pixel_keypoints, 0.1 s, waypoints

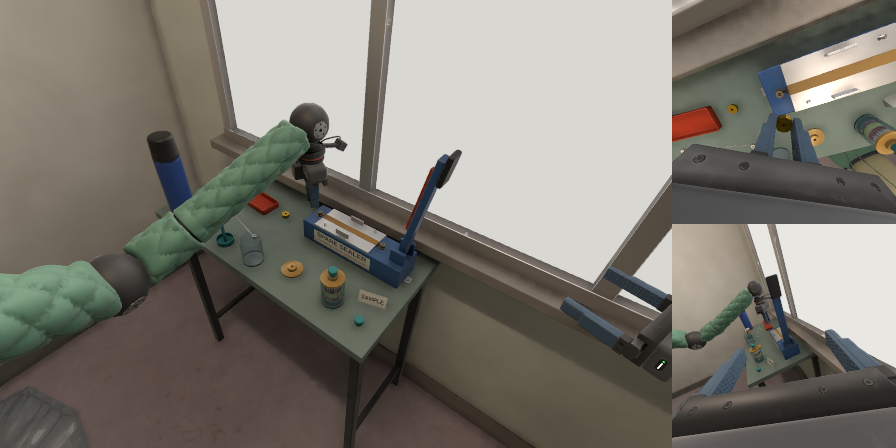R 377 98 534, -54 -50 68, 84 -30 45, 110. L -60 -63 942, -1 76 65, 34 61 -71, 21. Camera 1408, 1 -76 -65

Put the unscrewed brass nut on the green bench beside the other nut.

R852689499731626499777575499 L436407552442468555439461539
